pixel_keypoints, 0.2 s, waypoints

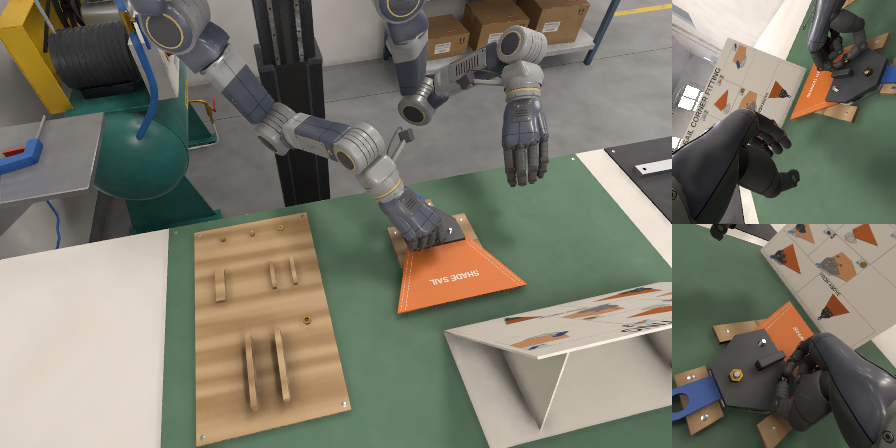R 168 31 846, 16 59 79, 75 45 -49, 1, tips 18 35 106, 18 60 107, 7 43 70, -10 41 62, -21 40 56. L 355 -99 833, 28 80 54, 34 -61 72, 30, tips 15 -24 125, 21 -69 126, 4 -69 125, -12 -70 122, -27 -72 109. Base. Camera 699, -3 -62 -78

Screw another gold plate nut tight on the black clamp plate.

R582467501580518500585526502t500513493i502489494m500500497r500500497l500500500 L675339500678415498678433503t500500500i500500499m500500500r500500500l499501500 B500500500
